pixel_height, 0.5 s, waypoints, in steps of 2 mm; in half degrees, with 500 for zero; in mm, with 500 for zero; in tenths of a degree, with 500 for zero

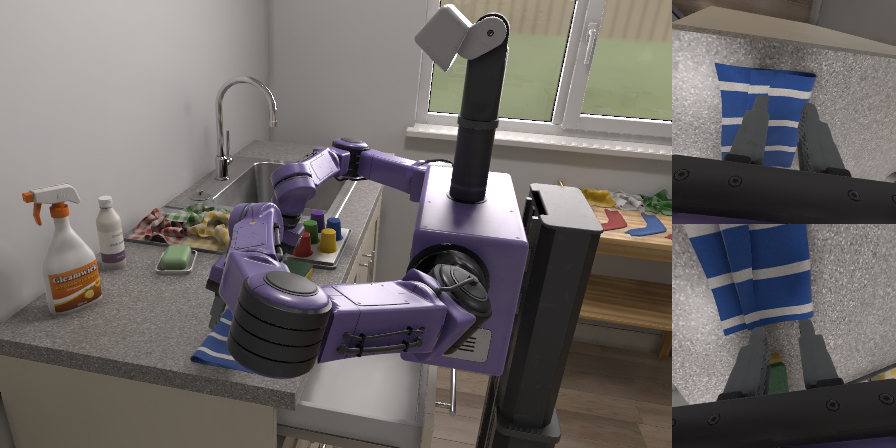R -128 561 1001, -29 96 6, -93 -30 22, 30. L -174 561 799, -29 95 7, -93 -30 22, 30. Base. Camera 1555, 2 41 91, 100 -4 0

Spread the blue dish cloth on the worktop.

R248281478494500467510 L207336478492500466510
